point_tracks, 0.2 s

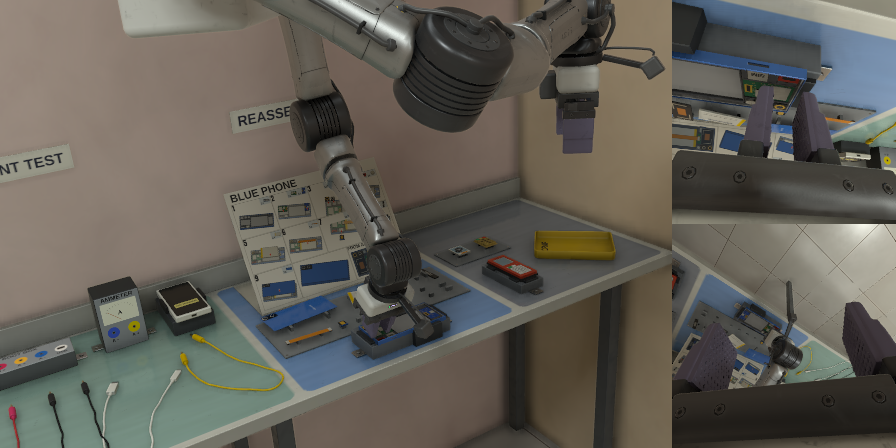R 345 -129 1005, 10 93 36, -20 38 -90, 94. L 77 189 1309, -13 72 69, -87 25 -43, 21. Camera 721, -10 -93 -36
0: (575.0, 49.6, 0.962)
1: (568.6, 124.1, 1.057)
2: (576.9, 144.5, 0.954)
10: (387.3, 281.4, 1.227)
11: (366.7, 326.5, 1.301)
12: (384.9, 319.8, 1.318)

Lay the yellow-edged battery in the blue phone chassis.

10: (386.3, 270.3, 1.246)
11: (358.1, 323.5, 1.300)
12: (390.0, 307.9, 1.344)
